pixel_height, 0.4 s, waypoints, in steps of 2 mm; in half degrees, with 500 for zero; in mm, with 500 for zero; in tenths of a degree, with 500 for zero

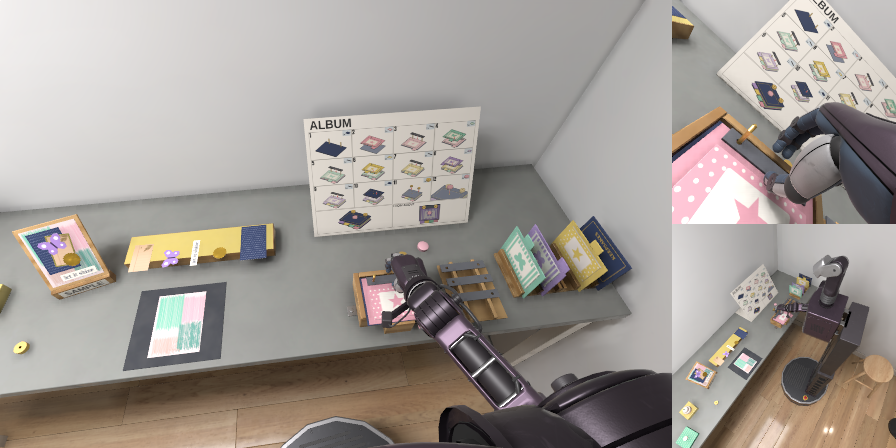R 126 662 337, -7 95 29, -16 -30 94, 21, tips 13 23 103, 20 56 105, 6 58 105, -9 35 50, -18 34 45. Base. Camera 1576, 0 81 59, 100 0 0

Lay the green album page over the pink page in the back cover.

R411272472510526506502t500499502i500498501m499496500r500499506l500499505 B500500500
